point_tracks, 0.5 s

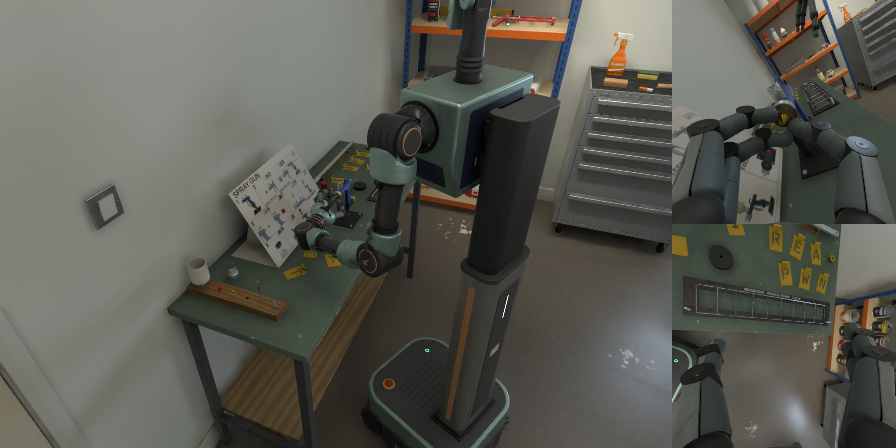R 312 -378 1793, -17 45 87, 26 -83 49, 126, tips 0 -75 146, 12 74 147, -12 74 147. L -1 -94 1582, 39 -56 73, 78 62 6, 2, tips 0 13 130, 12 -14 132, -12 2 126. Base. Camera 979, -3 -82 -57
0: (423.2, 108.4, 1.688)
1: (409.5, 142.3, 1.757)
2: (416.0, 115.6, 1.828)
3: (0.000, -0.075, 0.146)
4: (0.012, 0.074, 0.147)
5: (-0.012, 0.074, 0.147)
10: (320.8, 215.0, 1.494)
11: (337.1, 198.3, 1.582)
12: (332.3, 194.5, 1.581)
13: (0.000, 0.013, 0.130)
14: (0.012, -0.014, 0.132)
15: (-0.012, 0.002, 0.126)
base: (0.000, 0.000, 0.000)

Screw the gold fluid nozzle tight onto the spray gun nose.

0: (423.2, 108.4, 1.688)
1: (409.5, 142.3, 1.757)
2: (416.1, 115.6, 1.828)
10: (319.0, 213.1, 1.494)
11: (334.2, 197.2, 1.586)
12: (334.2, 192.5, 1.574)
13: (0.000, 0.000, 0.121)
14: (0.012, 0.004, 0.123)
15: (-0.012, 0.004, 0.125)
